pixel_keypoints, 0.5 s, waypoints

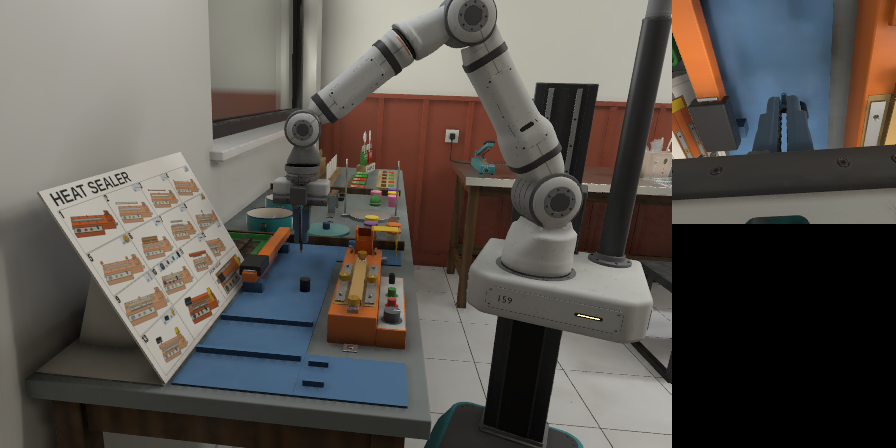R -73 26 1005, -3 96 27, 99 6 -10, 5. Base. Camera 1201, 3 -96 -27

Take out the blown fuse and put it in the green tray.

R422428590416505587429507587 B500500500
